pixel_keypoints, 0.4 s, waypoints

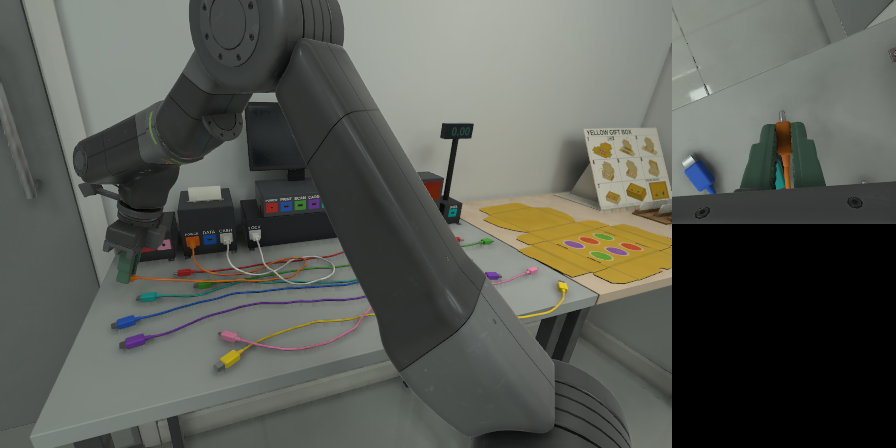R -392 93 639, -38 86 35, -4 -39 92, 11. Base. Camera 1195, 3 -92 -39

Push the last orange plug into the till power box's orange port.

R296481489284563518293555501 B501500499
